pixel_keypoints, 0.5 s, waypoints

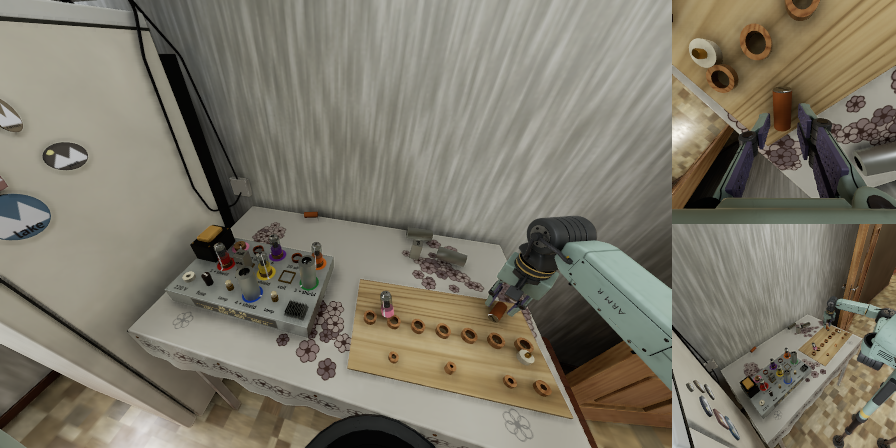R 429 203 574, 8 74 66, -64 -48 61, 35. Base. Head 20 38. Camera 566, 0 -79 -62

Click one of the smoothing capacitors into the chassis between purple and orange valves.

R682587433676632456652609458 B500500500
